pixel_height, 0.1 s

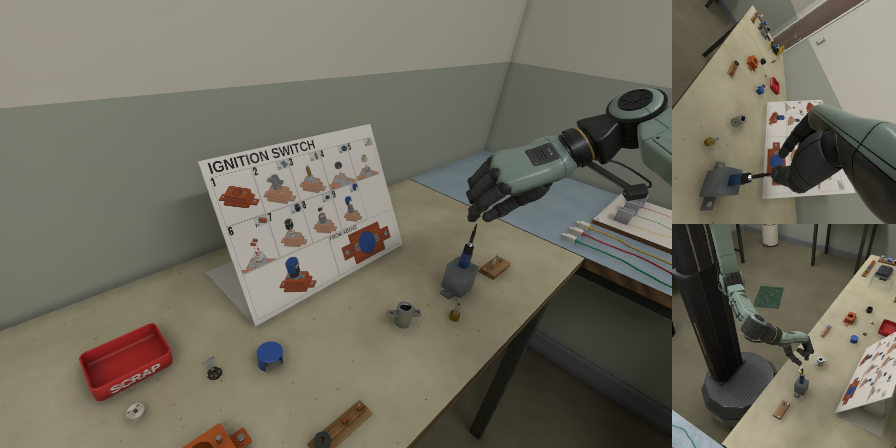R 290 317 580, -27 89 36, -94 -15 -32, 6, tips 20 38 148, 21 73 150, 8 52 89, -13 49 80. Base. Camera 508, 4 52 85, 100 -7 0

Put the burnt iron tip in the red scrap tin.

R480215182506497502501t500500500i500501501m501500500r500500500 B500500500
